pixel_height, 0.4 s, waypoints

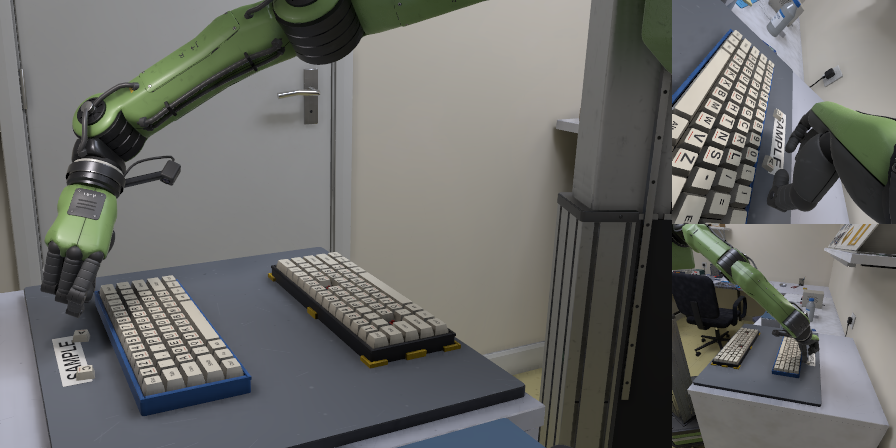R -289 321 757, -24 97 -6, 15 -3 -99, 14, tips 18 26 106, 17 68 108, 7 44 74, -10 41 66. Base. Camera 364, 0 28 96, 100 -1 0

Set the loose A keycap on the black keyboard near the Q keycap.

R074338013502506509501t500500500i500500500m500500500r500500500 B500500500
